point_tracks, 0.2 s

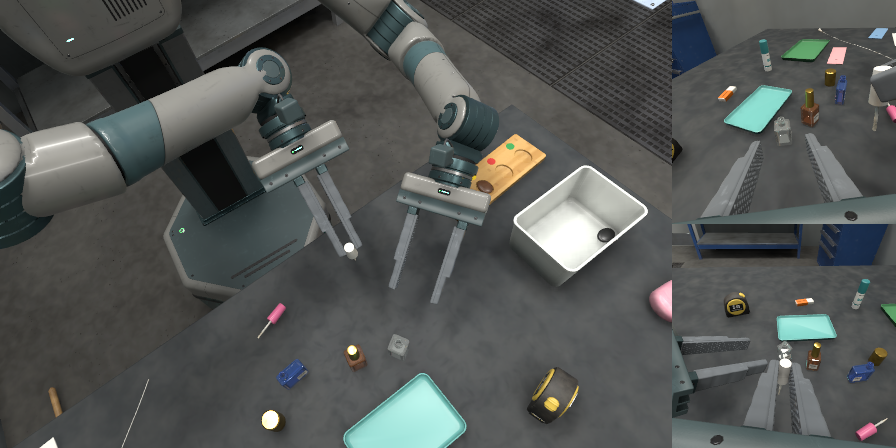R 16 29 640, 47 87 13, -88 47 -1, 14. L 122 98 674, -28 96 8, -91 -30 31, 55. Camera 724, -14 -49 -86
0: (306.9, 169.5, 0.624)
1: (356.3, 237.1, 0.640)
2: (335.6, 248.2, 0.640)
10: (438.1, 212.1, 0.664)
11: (391.6, 278.7, 0.685)
12: (438.2, 295.2, 0.662)

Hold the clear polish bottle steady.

0: (301.1, 171.4, 0.652)
1: (349.7, 236.2, 0.658)
2: (333.0, 246.1, 0.654)
10: (431.8, 234.6, 0.669)
11: (385.7, 299.6, 0.692)
12: (431.5, 316.9, 0.669)
